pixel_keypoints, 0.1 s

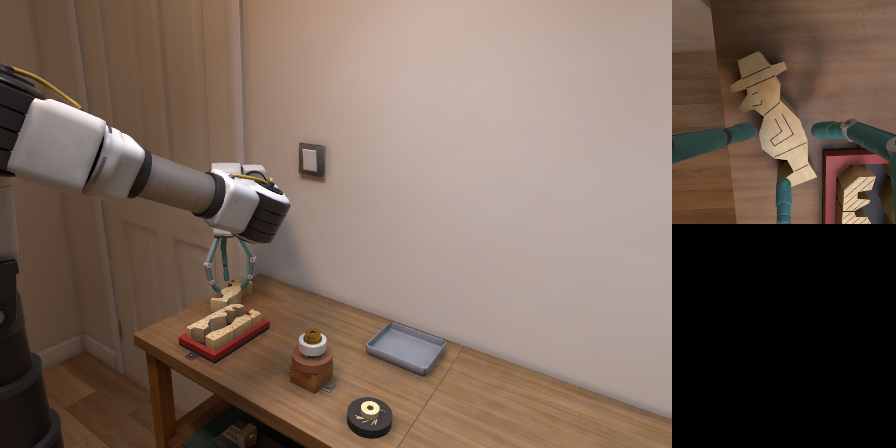R -290 161 1164, -4 95 31, 41 30 -86, 61, tips 0 -37 200, 32 18 200, -32 18 200. Base. Camera 1394, 4 -95 -31

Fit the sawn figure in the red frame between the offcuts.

R393527504390579507397599501t500500500i500500500m500500500 B500500500
